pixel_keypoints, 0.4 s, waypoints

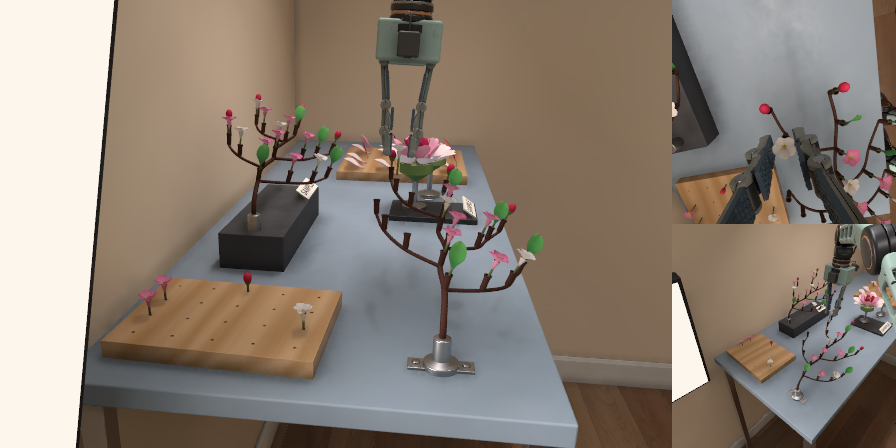R 100 -127 983, -6 97 24, 99 9 -10, 25. Base. Camera 401, 1 -95 -31

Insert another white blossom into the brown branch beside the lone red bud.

R568279503549396502574398503 B500500500
